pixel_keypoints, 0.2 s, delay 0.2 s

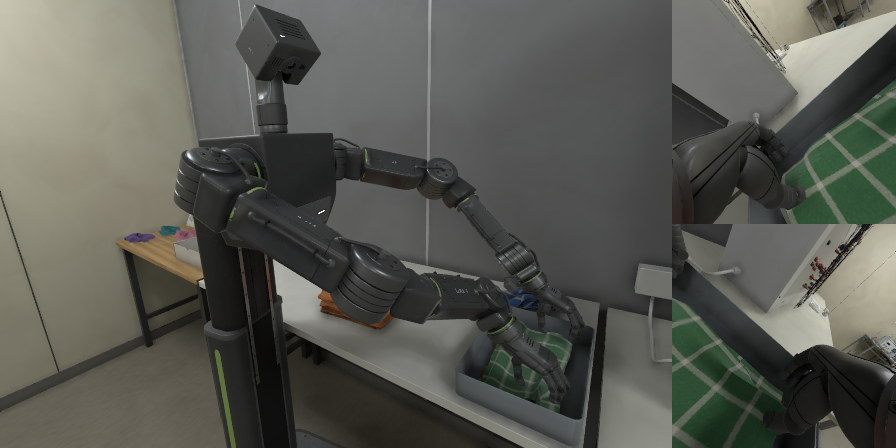R 396 317 632, 16 96 24, 78 3 -63, 41, tips 13 12 104, 18 66 105, 3 66 105, -11 66 102, -23 68 92. L 547 266 794, 12 97 19, -75 -3 66, 42, tips 13 -12 105, 18 -66 105, 4 -67 105, -11 -66 102, -23 -68 92. Base. Camera 547, -6 -97 -25

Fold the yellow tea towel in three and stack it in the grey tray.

R703649486684722490725739483t500500500i499500500m500500500r500500500l500500500 L723582489t500500499i500499500m500500499r500499500l500500500 B500500500
